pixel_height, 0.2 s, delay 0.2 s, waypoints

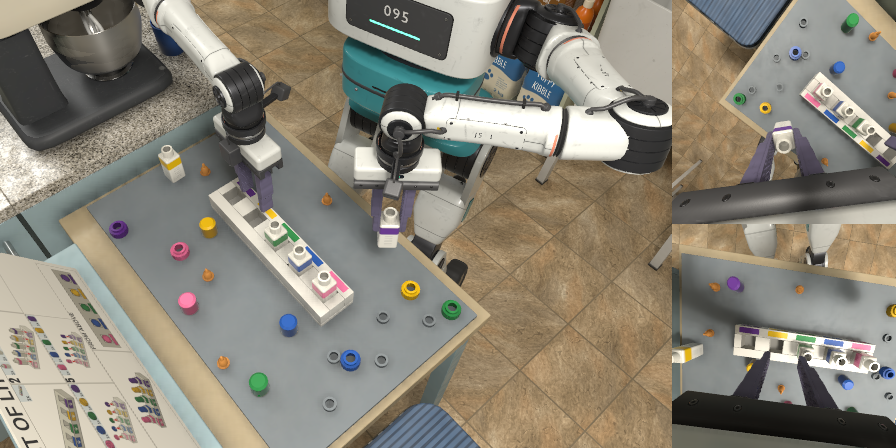R -141 871 673, 0 100 0, 65 0 -76, 50. L 97 837 587, 0 100 0, -100 0 3, 33. Base. Camera 1019, 1 82 57, 100 -1 0

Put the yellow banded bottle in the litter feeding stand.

R255193148500500500500 L388221182500500501493 B500500482
